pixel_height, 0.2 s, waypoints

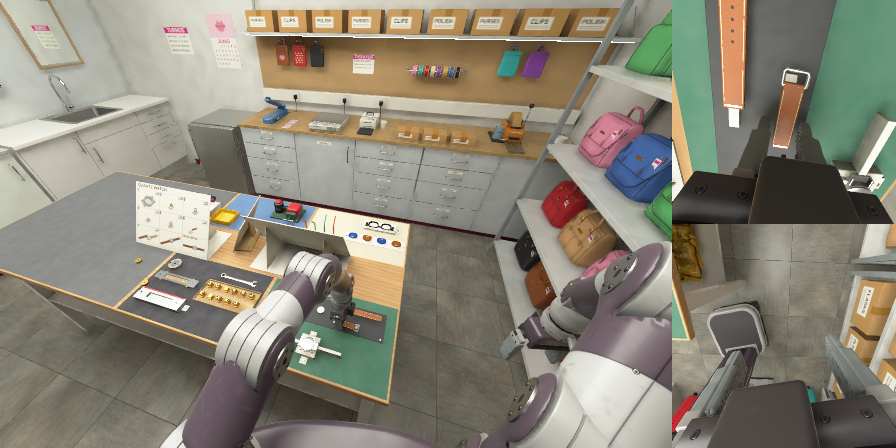R 458 622 262, 0 100 0, 100 0 -7, 94. L 16 848 473, 0 100 0, -32 -1 -95, 32. Base. Camera 875, 0 64 77, 100 0 0

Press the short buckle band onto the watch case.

R528353253500500500500 L340320024500501500500 B500500500
